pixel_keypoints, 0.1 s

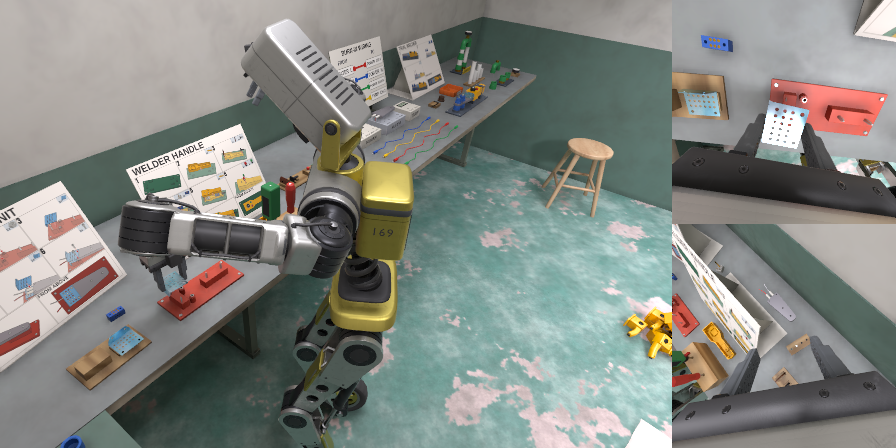R -280 -429 1479, -52 79 33, -38 -56 73, 70. L -411 141 1096, -6 81 59, 67 -41 62, 49. Base. Camera 883, 6 -80 -59

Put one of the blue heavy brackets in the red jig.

R434263500 L334534523353578521332597523 B500500500
